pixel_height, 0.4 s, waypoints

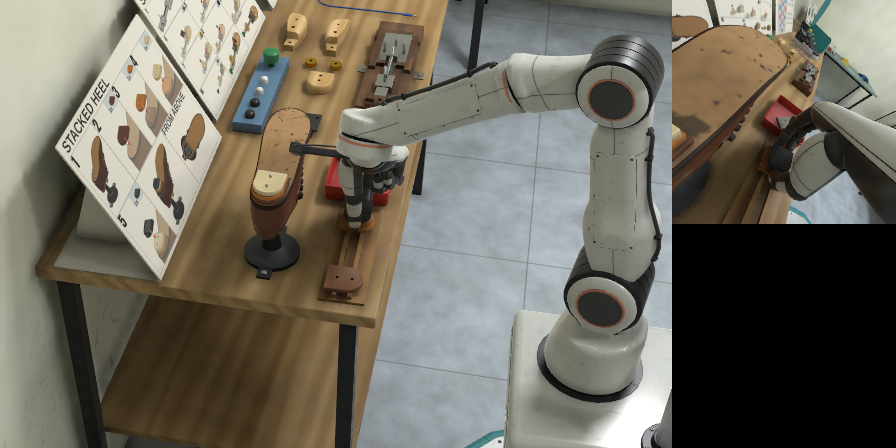R 70 1282 1539, -1 100 -1, 16 1 99, 47, tips 21 31 176, 34 98 178, 9 100 177, -14 57 89, -30 56 80. Camera 1329, 2 65 76, 100 -2 0

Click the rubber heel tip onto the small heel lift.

R356178126500500500485t504536490i498481495m500484496r499501495l500501496
